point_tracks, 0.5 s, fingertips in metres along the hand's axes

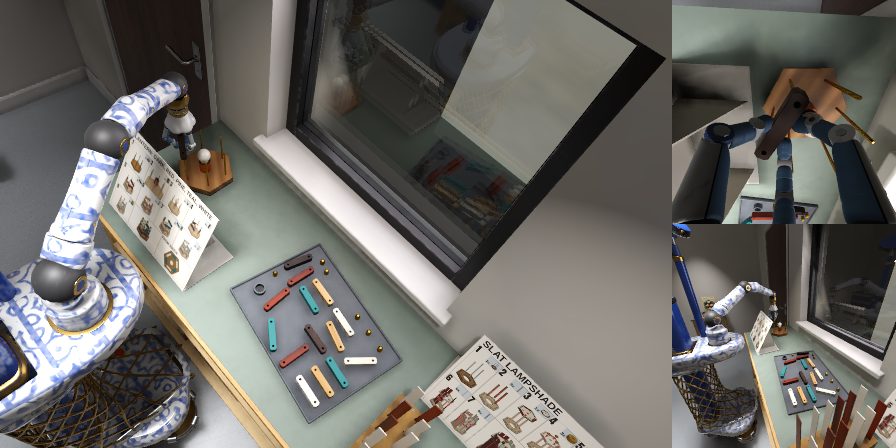R -499 -263 1585, -15 53 84, 95 -16 27, 23, tips 0 -23 147, 16 9 145, -15 9 145. Base. Camera 1423, 15 -53 -83
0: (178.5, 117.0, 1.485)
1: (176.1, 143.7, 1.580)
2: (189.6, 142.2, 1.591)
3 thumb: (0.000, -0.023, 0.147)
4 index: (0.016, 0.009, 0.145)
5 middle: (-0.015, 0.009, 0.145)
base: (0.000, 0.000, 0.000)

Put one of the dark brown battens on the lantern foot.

0: (178.8, 119.3, 1.493)
1: (178.9, 145.4, 1.590)
2: (187.4, 144.5, 1.597)
3 thumb: (0.000, -0.016, 0.144)
4 index: (0.016, 0.005, 0.145)
5 middle: (-0.015, 0.005, 0.145)
